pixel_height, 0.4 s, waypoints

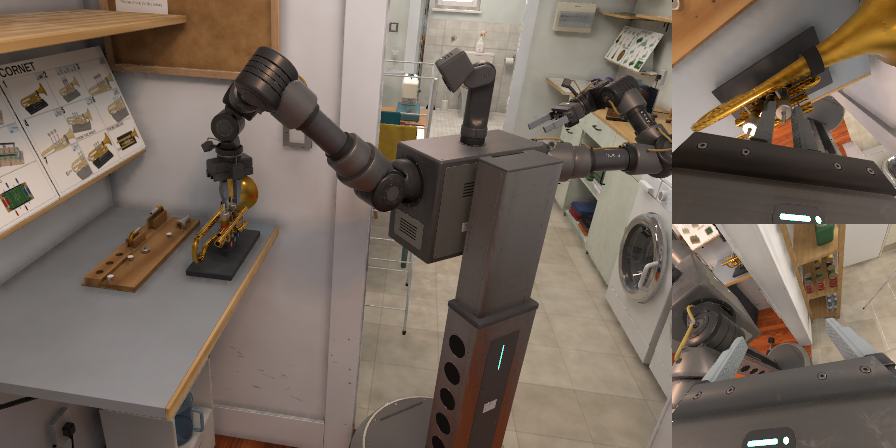R 665 398 1618, -86 49 -11, -2 19 98, 110. L -254 550 1272, -1 100 0, 78 0 63, 23. Base. Camera 699, 2 43 90, 100 -5 0

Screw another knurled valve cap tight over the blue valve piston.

R539126301500500500500 L231200150499603499477 B500500500
